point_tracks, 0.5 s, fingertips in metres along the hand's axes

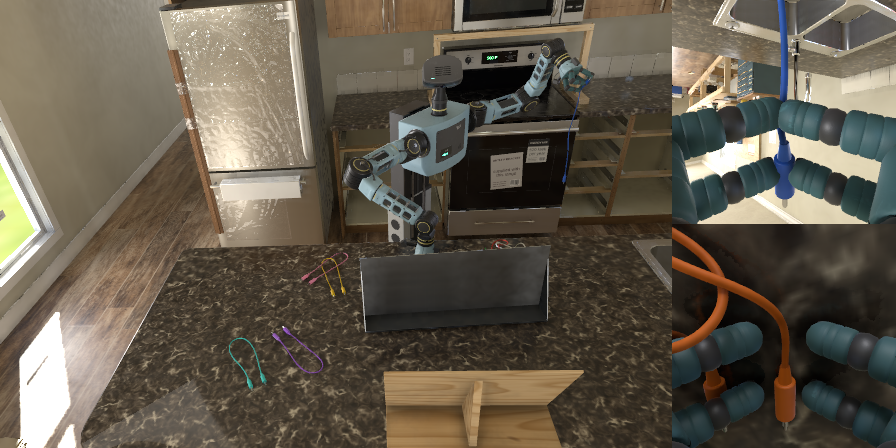R 330 177 1809, 5 83 56, 37 -53 76, 20, tips 19 -18 109, 19 18 109, -19 18 109, -19 -19 109. L 976 -527 1887, 43 85 -31, 88 -32 35, 0, tips 19 4 107, 19 -7 110, -19 -10 107, -19 10 107. Base. Camera 1146, -8 -84 -54
0: (424.4, 244.5, 1.742)
1: (421.5, 273.5, 1.794)
2: (424.0, 267.0, 1.825)
3 thumb: (0.019, -0.018, 0.109)
4 index: (0.019, 0.018, 0.109)
5 middle: (-0.019, 0.018, 0.109)
6 ring: (-0.019, -0.019, 0.109)
10: (566.2, 65.8, 1.925)
11: (585.7, 88.1, 1.891)
12: (582.2, 89.2, 1.884)
13 thumb: (0.019, 0.004, 0.107)
14 index: (0.019, -0.007, 0.110)
15 middle: (-0.019, -0.010, 0.107)
16 ring: (-0.019, 0.010, 0.107)
base: (0.000, 0.000, 0.000)

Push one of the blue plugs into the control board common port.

0: (424.4, 245.6, 1.747)
1: (422.1, 273.1, 1.805)
2: (423.5, 269.5, 1.822)
3 thumb: (0.019, -0.008, 0.109)
4 index: (0.019, 0.009, 0.109)
5 middle: (-0.019, 0.009, 0.109)
6 ring: (-0.019, -0.011, 0.109)
10: (566.3, 65.8, 1.926)
11: (585.8, 88.1, 1.892)
12: (582.2, 89.2, 1.885)
13 thumb: (0.019, -0.008, 0.096)
14 index: (0.019, 0.013, 0.089)
15 middle: (-0.019, 0.008, 0.091)
16 ring: (-0.019, -0.008, 0.091)
